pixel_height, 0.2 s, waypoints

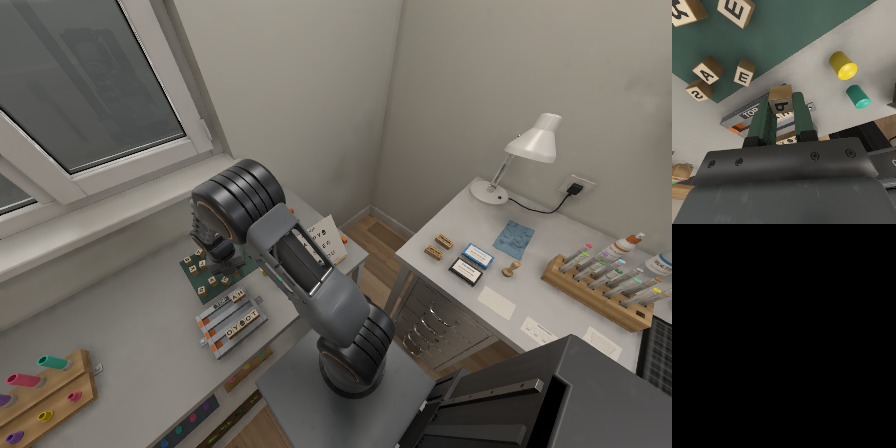R -324 661 373, 4 100 -4, 93 -2 37, 23. Base. Camera 742, 0 75 66, 100 0 0

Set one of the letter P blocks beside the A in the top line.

R230279081500541497496 B500500500
